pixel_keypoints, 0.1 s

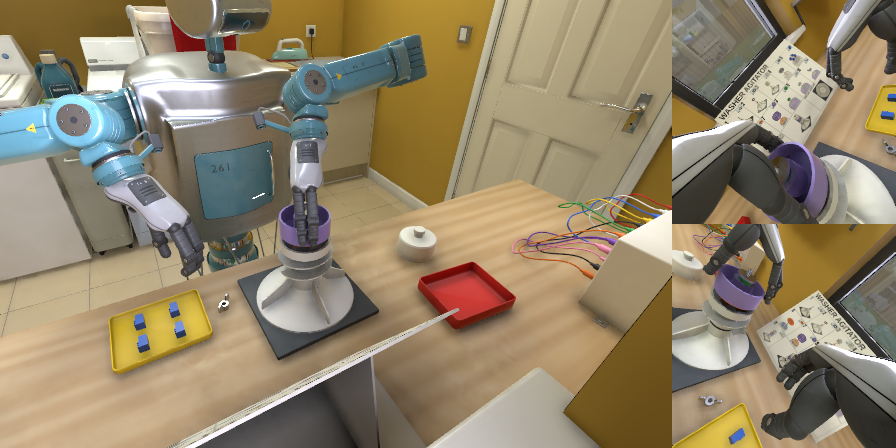R -252 54 535, -5 83 55, 83 34 -44, 46, tips 15 16 124, 24 78 125, 6 77 125. L -58 -8 598, -4 83 56, -16 -56 82, 96, tips 15 11 123, 21 -105 124, 4 -106 125. Base. Camera 1328, 4 -83 -56

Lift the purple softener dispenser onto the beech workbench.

R303417424313515441338543426t500500500i500500500m500500500 L466399502464471497469520507t500491501i500505501m500505500 B500500500
